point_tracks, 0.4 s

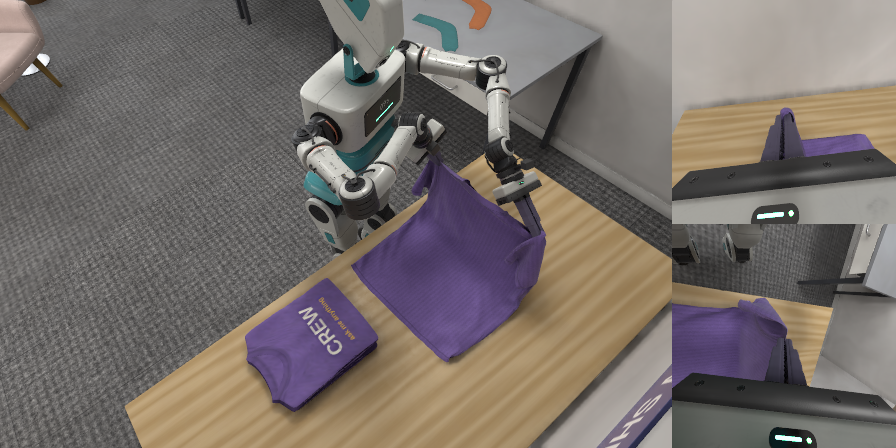R 330 -205 1384, 48 26 84, 64 -76 -13, 2. L 566 29 1197, 42 91 -2, -85 39 -35, 3. Base. Camera 2097, -8 -57 -82
0: (426.0, 144.3, 1.283)
1: (434.7, 162.3, 1.385)
2: (439.4, 156.9, 1.382)
10: (519.1, 194.4, 1.199)
11: (534.6, 234.9, 1.193)
12: (540.4, 231.6, 1.201)
base: (0.000, 0.000, 0.000)

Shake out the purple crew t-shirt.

0: (433.4, 148.1, 1.317)
1: (441.5, 164.2, 1.420)
2: (445.6, 159.5, 1.417)
10: (523.7, 196.2, 1.232)
11: (540.0, 235.0, 1.229)
12: (545.1, 231.8, 1.235)
